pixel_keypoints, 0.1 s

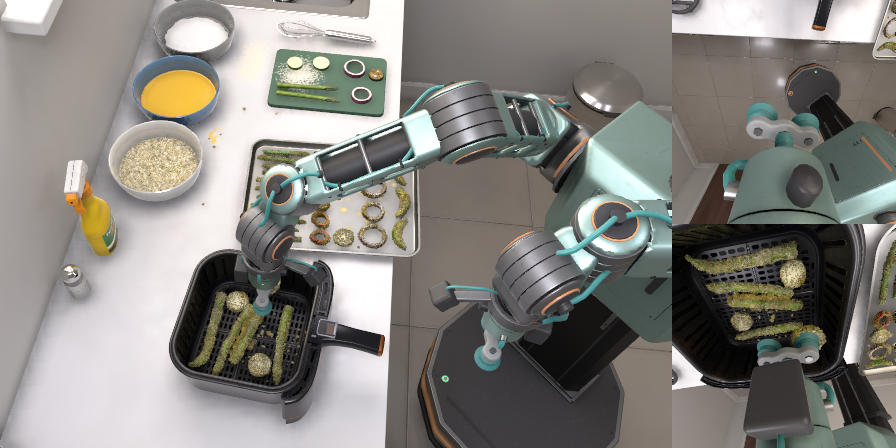R -123 121 1125, -10 57 82, 8 -82 57, 0. L 195 147 829, -6 52 85, 29 -81 51, 40. Camera 1138, 5 -54 -84

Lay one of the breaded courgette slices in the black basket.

R432563531436624528437609528 L681614500
